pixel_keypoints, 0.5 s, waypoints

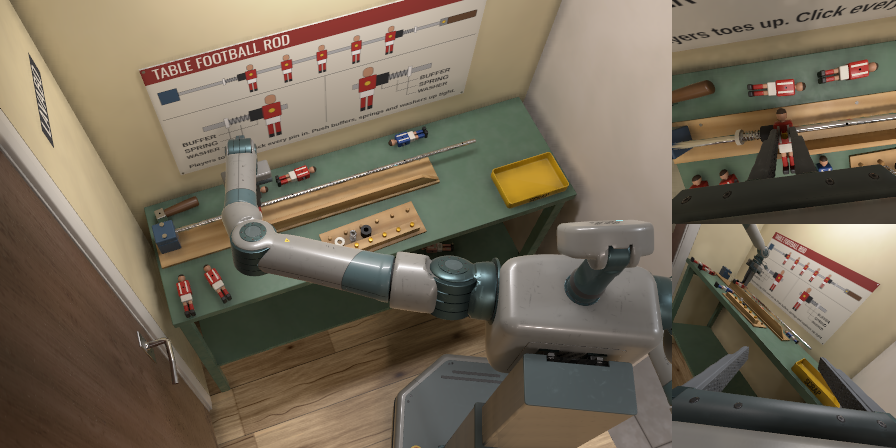R 606 92 1840, -73 -54 42, 55 -83 -11, 128. L -240 -61 1950, 1 47 88, 94 -30 15, 22. Base. Camera 1791, -1 -46 -89

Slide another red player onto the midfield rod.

R759586500 L405442481418471483405477482 B500500500
